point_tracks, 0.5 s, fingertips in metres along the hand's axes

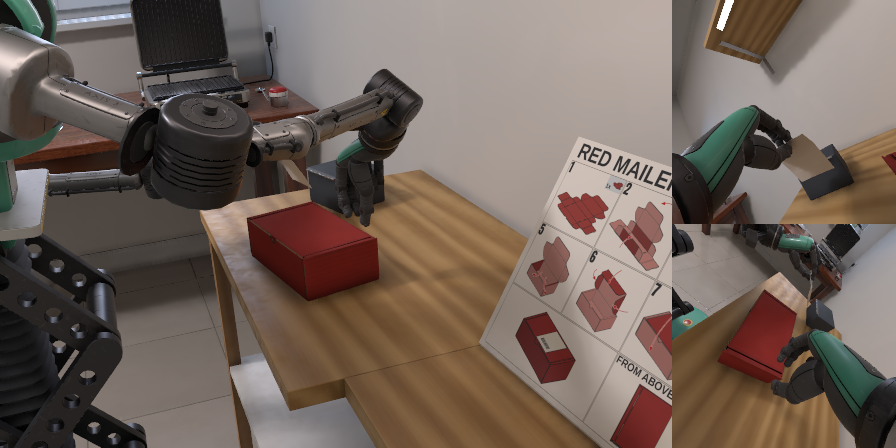R 35 -17 1178, 8 92 38, -40 -32 86, 29, tips 15 25 124, 23 68 125, 6 69 125, -10 40 66, -21 39 60. L -127 -138 1452, 76 21 62, -32 94 7, 0, tips 15 -43 123, 23 -54 125, 6 -55 125, -10 -41 57, -22 -41 52. Base. Camera 543, -8 -93 -36
0: (352.3, 136.1, 1.133)
1: (364.5, 216.6, 1.157)
2: (350.9, 206.9, 1.199)
3 thumb: (0.015, 0.025, 0.124)
4 index: (0.023, 0.068, 0.125)
5 middle: (0.006, 0.069, 0.125)
6 ring: (-0.010, 0.040, 0.066)
7 little: (-0.021, 0.039, 0.060)
10: (213.7, 132.1, 1.378)
11: (266.3, 155.0, 1.453)
12: (269.6, 144.9, 1.451)
13 thumb: (0.015, -0.043, 0.123)
14 index: (0.023, -0.054, 0.125)
15 middle: (0.006, -0.055, 0.125)
16 ring: (-0.010, -0.041, 0.057)
17 little: (-0.022, -0.041, 0.052)
base: (0.000, 0.000, 0.000)

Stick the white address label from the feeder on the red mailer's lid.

0: (352.8, 136.5, 1.134)
1: (364.8, 217.0, 1.158)
2: (351.3, 207.4, 1.199)
5 middle: (0.006, 0.069, 0.126)
10: (228.0, 132.8, 1.272)
11: (283.8, 161.0, 1.343)
12: (288.0, 150.3, 1.342)
13 thumb: (0.016, -0.053, 0.119)
14 index: (0.022, -0.047, 0.123)
15 middle: (0.006, -0.051, 0.123)
16 ring: (-0.011, -0.042, 0.056)
17 little: (-0.021, -0.041, 0.052)
